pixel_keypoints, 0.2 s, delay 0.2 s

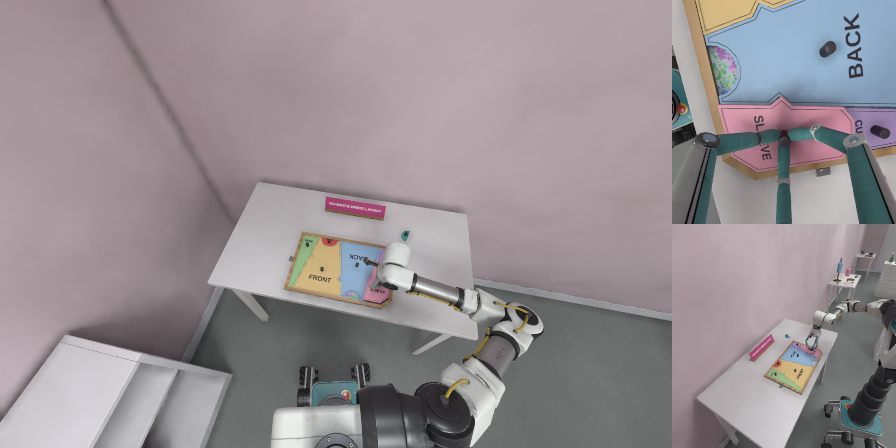R 176 243 1061, -5 49 87, 78 -53 34, 10, tips 0 -12 198, 11 5 198, -9 5 198. Base. Camera 1062, 0 -56 -83

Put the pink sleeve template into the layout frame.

R548576507540591508543587504t500511497i486490493m512493495 B500500500
